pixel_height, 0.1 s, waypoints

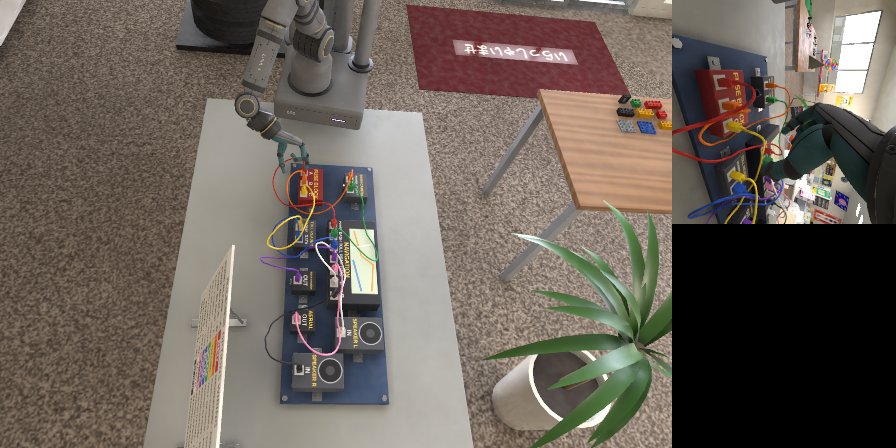R -5 1018 795, 18 77 -62, 96 0 27, 33, tips 13 8 104, 13 71 105, 6 36 62. Base. Camera 1184, 9 85 52, 99 -11 0

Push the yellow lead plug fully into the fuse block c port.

R275164204501499500501t500499500i500500500m500500499 B501500500
